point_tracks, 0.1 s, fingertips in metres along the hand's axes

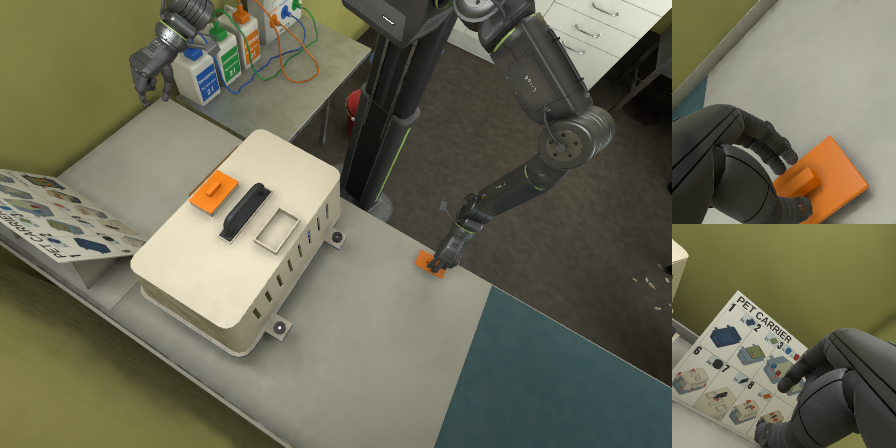R -390 -270 708, -32 62 72, -56 48 -67, 18, tips 12 18 105, 12 61 105, 6 37 62, -8 34 55, -18 33 50. L 290 109 967, -15 48 86, 46 -74 49, 27, tips 13 -19 105, 20 -60 106, 6 -59 105, -8 -34 55, -18 -33 50. Base. Camera 903, 12 -44 -89
0: (150.0, 41.4, 0.622)
1: (162.9, 95.9, 0.721)
2: (146.3, 100.0, 0.695)
3 thumb: (0.012, 0.018, 0.105)
4 index: (0.012, 0.061, 0.105)
5 middle: (0.006, 0.037, 0.062)
6 ring: (-0.008, 0.034, 0.055)
7 little: (-0.018, 0.033, 0.050)
10: (451.9, 242.4, 0.863)
11: (435.8, 253.6, 0.978)
12: (430.7, 266.3, 0.955)
13 thumb: (0.013, -0.019, 0.105)
14 index: (0.020, -0.060, 0.106)
15 middle: (0.006, -0.059, 0.105)
16 ring: (-0.008, -0.034, 0.055)
17 little: (-0.018, -0.033, 0.050)
base: (0.000, 0.000, 0.000)

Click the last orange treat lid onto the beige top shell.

0: (150.0, 41.3, 0.623)
1: (162.9, 95.9, 0.721)
2: (146.4, 100.0, 0.695)
3 thumb: (0.012, 0.017, 0.105)
10: (450.6, 243.5, 0.869)
11: (434.8, 254.5, 0.985)
12: (429.7, 267.2, 0.961)
